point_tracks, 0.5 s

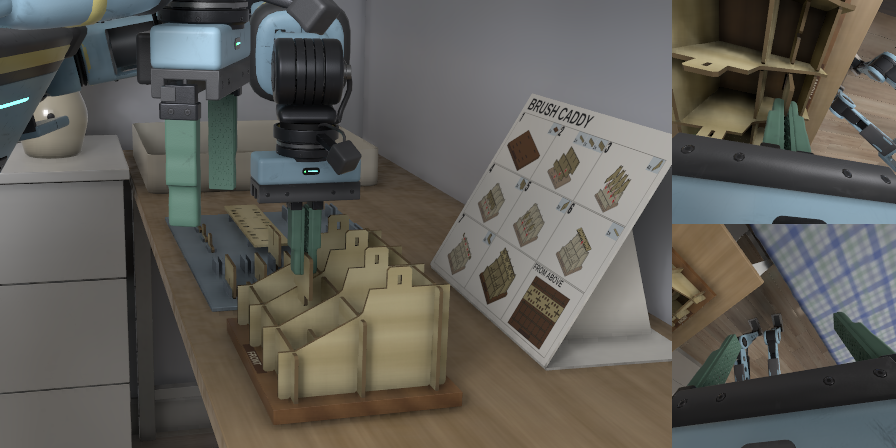R -96 -25 749, -2 97 25, -10 24 -96, 110. L -35 42 1123, -3 97 25, -96 5 -27, 3. Base. Camera 1200, 2 -97 -24
0: (202.5, 22.1, 0.720)
1: (222.6, 171.4, 0.812)
2: (182.3, 209.1, 0.687)
10: (304.7, 153.3, 1.092)
11: (292.5, 261.4, 1.120)
12: (313.0, 260.2, 1.126)
base: (0.000, 0.000, 0.000)

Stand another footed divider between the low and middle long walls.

0: (202.5, 22.4, 0.720)
1: (222.6, 171.7, 0.812)
2: (182.2, 209.5, 0.686)
10: (301.8, 162.6, 1.097)
11: (291.6, 270.3, 1.124)
12: (309.2, 269.3, 1.129)
